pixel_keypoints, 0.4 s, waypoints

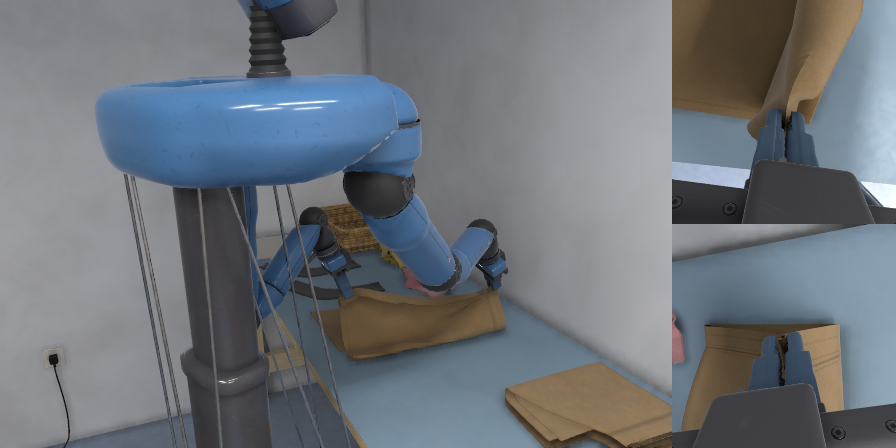R 449 169 1683, 33 65 68, 49 50 -71, 8. L 30 185 1592, 39 86 33, 33 20 -92, 6. Base. Camera 788, -5 -96 -28

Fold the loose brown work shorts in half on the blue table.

R652551492656586491661592495 L495547492513605494511602490 B505511500
